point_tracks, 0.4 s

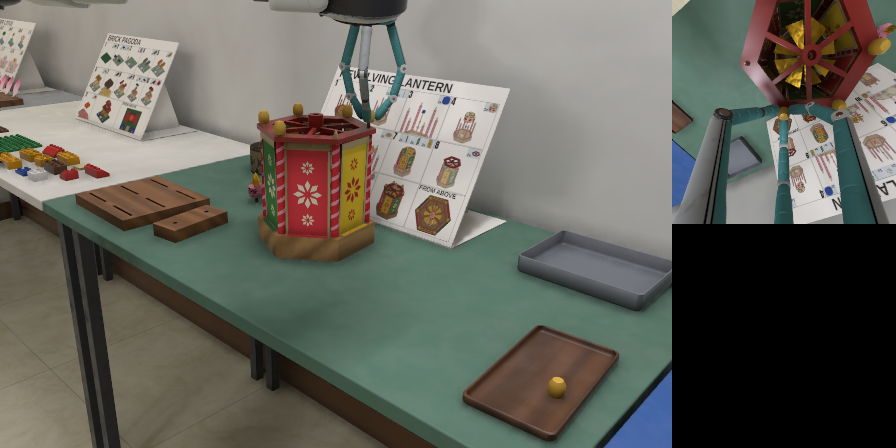R 55 -185 1067, -1 93 36, 24 -35 91, 15, tips 0 -14 199, 12 7 199, -12 7 199. Base. Camera 448, 1 -93 -36
0: (369.9, 37.8, 1.024)
1: (365.8, 114.4, 1.052)
2: (369.9, 110.4, 1.083)
3: (0.000, -0.014, 0.199)
4: (0.012, 0.007, 0.199)
5: (-0.012, 0.007, 0.199)
base: (0.000, 0.000, 0.000)

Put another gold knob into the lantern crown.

0: (369.5, 43.4, 1.027)
1: (366.4, 118.8, 1.061)
2: (368.7, 116.3, 1.079)
3: (0.000, -0.010, 0.198)
4: (0.005, 0.003, 0.197)
5: (-0.006, 0.002, 0.197)
